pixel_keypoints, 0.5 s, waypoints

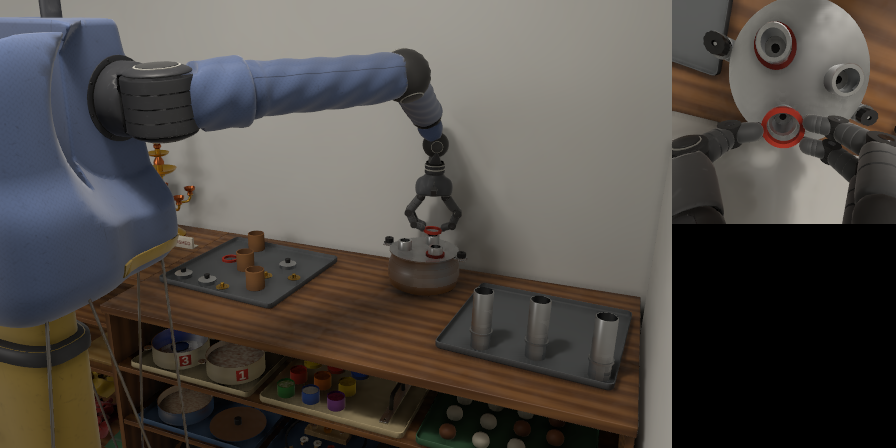R 296 15 1998, 1 94 33, -98 -6 21, 44, tips 0 -36 160, 15 31 160, -15 30 160. Base. Camera 823, -1 -95 -32

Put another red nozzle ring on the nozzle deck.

R596454502603510502587509501t500505498i500496499m500497499 B500500500
